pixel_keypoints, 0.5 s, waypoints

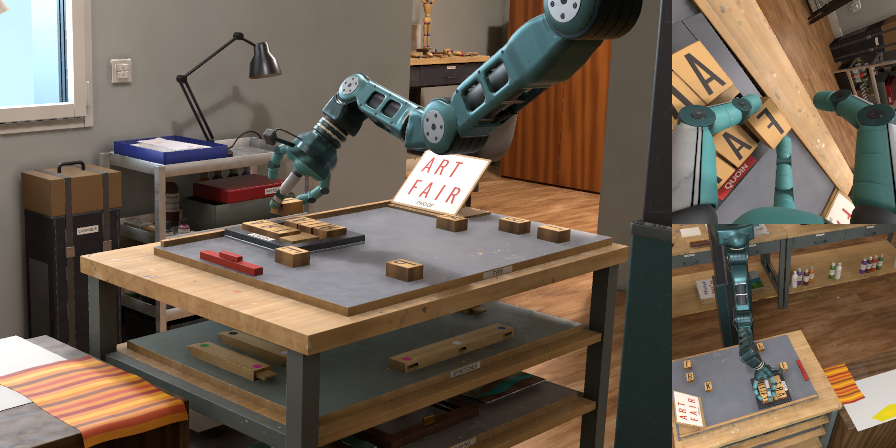R -96 -59 2104, -49 58 66, 41 -52 75, 59, tips 0 -36 153, 37 21 152, -31 18 152. Base. Camera 1347, 3 -98 -22

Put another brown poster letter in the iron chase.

R480399501442470504457445498t500508498i500500500m510493497 B500500500
